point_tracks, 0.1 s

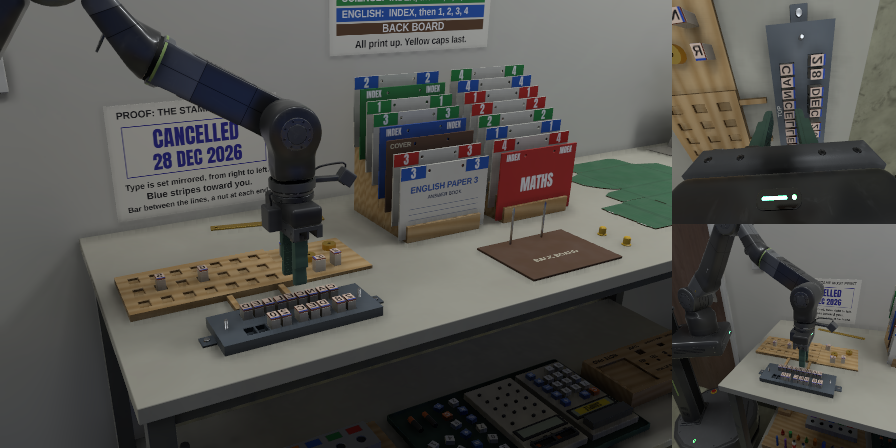R -65 74 991, 0 94 35, 46 31 -83, 31. Base. Camera 1343, 0 -93 -36
0: (291.5, 197.1, 0.949)
1: (286.8, 264.8, 1.012)
2: (299.9, 277.0, 0.970)
base: (0.000, 0.000, 0.000)

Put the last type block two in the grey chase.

0: (305.1, 187.7, 0.992)
1: (300.1, 253.0, 1.056)
2: (313.5, 264.2, 1.013)
